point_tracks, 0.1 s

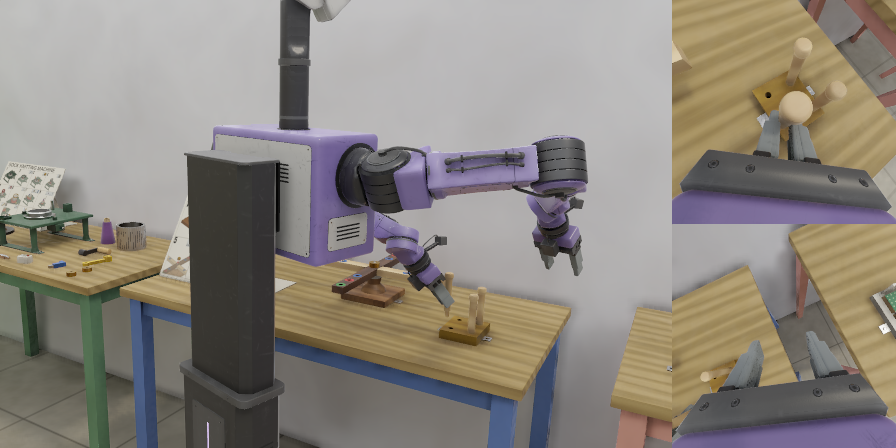R 549 100 1502, 38 72 58, 71 17 -68, 61. L 286 197 1623, 58 74 35, 30 21 -93, 17. Base. Camera 636, 3 -98 -22
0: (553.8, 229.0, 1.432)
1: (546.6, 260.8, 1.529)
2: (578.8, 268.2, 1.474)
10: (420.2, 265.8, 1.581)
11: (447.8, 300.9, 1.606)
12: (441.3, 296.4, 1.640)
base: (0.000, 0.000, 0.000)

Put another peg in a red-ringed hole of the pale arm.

0: (553.5, 228.8, 1.432)
1: (546.4, 260.7, 1.529)
2: (578.6, 268.1, 1.474)
10: (403.9, 253.3, 1.615)
11: (428.3, 285.7, 1.658)
12: (424.1, 283.5, 1.676)
